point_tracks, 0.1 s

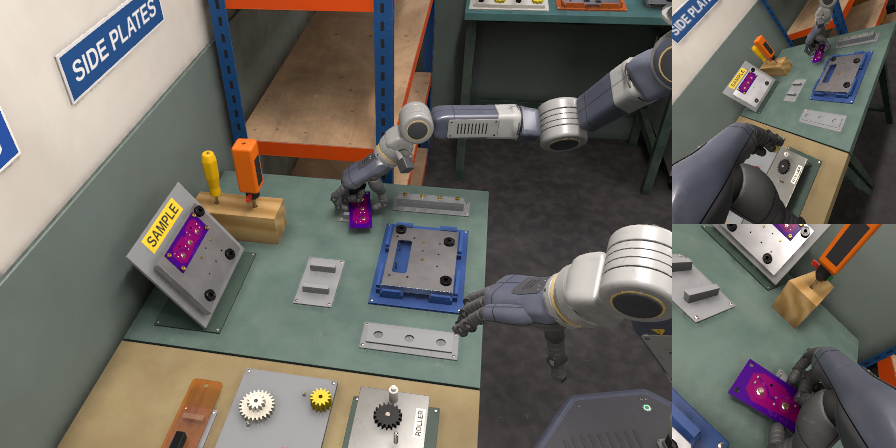R 53 -27 1376, 3 80 60, -100 2 2, 32, tips 15 14 109, 15 80 110, 6 44 74, -10 40 66, -22 39 59. L 221 148 768, 5 77 63, 67 44 -59, 96, tips 15 12 123, 21 -106 124, 4 -106 125, -13 -107 122, -28 -104 102. Base. Camera 864, -6 -77 -63
0: (358.9, 163.7, 1.305)
1: (371.1, 210.3, 1.376)
2: (347.2, 210.8, 1.377)
3: (0.015, 0.014, 0.109)
4: (0.015, 0.080, 0.110)
5: (0.006, 0.044, 0.074)
6: (-0.010, 0.040, 0.066)
7: (-0.022, 0.039, 0.059)
10: (529.1, 272.6, 0.692)
11: (557.1, 370.9, 0.734)
12: (477.0, 318.4, 0.803)
13: (0.015, 0.012, 0.123)
14: (0.021, -0.106, 0.124)
15: (0.004, -0.106, 0.125)
16: (-0.013, -0.107, 0.122)
17: (-0.028, -0.104, 0.102)
base: (0.000, 0.000, 0.000)

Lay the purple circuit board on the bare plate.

0: (358.8, 164.2, 1.304)
1: (369.6, 210.8, 1.376)
2: (348.6, 211.3, 1.377)
3: (0.016, 0.019, 0.107)
4: (0.016, 0.075, 0.108)
5: (0.006, 0.044, 0.073)
6: (-0.011, 0.040, 0.066)
7: (-0.021, 0.039, 0.059)
10: (528.7, 272.8, 0.692)
11: (556.8, 371.0, 0.734)
12: (476.7, 318.5, 0.803)
